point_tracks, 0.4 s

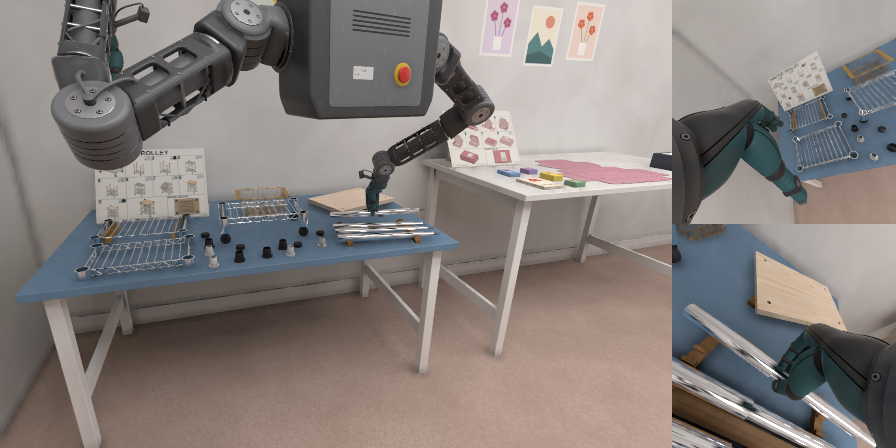R 143 -48 1505, 2 98 21, -16 -21 96, 15, tips 17 30 124, 20 60 125, 4 59 125, -12 58 121. L -503 -294 864, -2 94 34, 54 30 -78, 96, tips 15 12 123, 21 -106 124, 4 -106 125, -13 -107 122. Base. Camera 529, 2 -94 -34
0: (370.8, 180.7, 1.479)
1: (372.0, 211.7, 1.488)
2: (369.8, 210.1, 1.521)
3: (0.017, 0.030, 0.124)
4: (0.020, 0.060, 0.125)
5: (0.004, 0.059, 0.125)
6: (-0.012, 0.058, 0.121)
10: (105.2, 36.2, 0.823)
11: (117.4, 95.2, 0.819)
12: (112.9, 93.7, 0.909)
13: (0.015, 0.012, 0.123)
14: (0.021, -0.106, 0.124)
15: (0.004, -0.106, 0.125)
16: (-0.013, -0.107, 0.122)
base: (0.000, 0.000, 0.000)

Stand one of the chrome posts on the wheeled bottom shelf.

0: (359.4, 160.0, 1.441)
1: (362.2, 191.2, 1.467)
2: (360.4, 190.2, 1.486)
3: (0.016, 0.053, 0.116)
4: (0.020, 0.047, 0.121)
5: (0.004, 0.054, 0.123)
6: (-0.012, 0.057, 0.121)
10: (105.4, 36.3, 0.823)
11: (117.5, 95.3, 0.819)
12: (113.0, 93.7, 0.910)
